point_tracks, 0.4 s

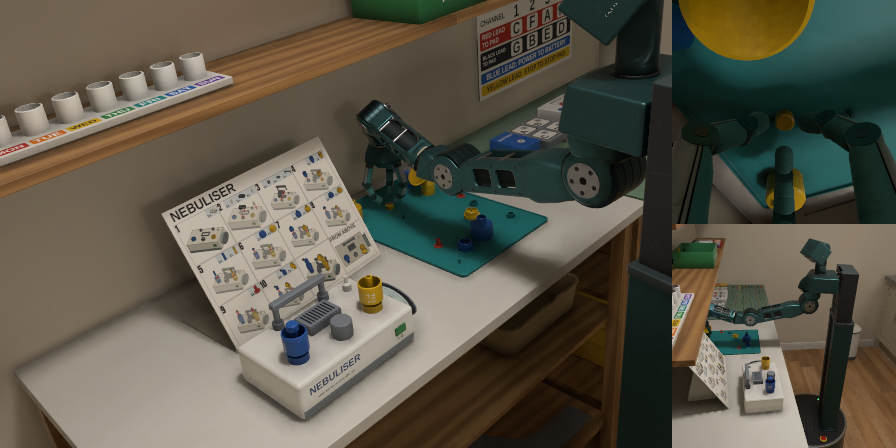R 131 -72 1789, 13 88 46, -21 48 -85, 32, tips 0 -25 153, 21 12 153, -21 12 153. Base. Camera 827, -13 -88 -47
0: (382.6, 150.0, 1.733)
1: (388.7, 189.7, 1.811)
2: (385.8, 198.9, 1.766)
3: (0.000, -0.025, 0.153)
4: (0.021, 0.012, 0.153)
5: (-0.021, 0.012, 0.153)
base: (0.000, 0.000, 0.000)

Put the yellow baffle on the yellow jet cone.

0: (383.1, 152.2, 1.735)
1: (389.2, 191.6, 1.813)
2: (386.1, 201.0, 1.768)
5: (-0.021, 0.013, 0.153)
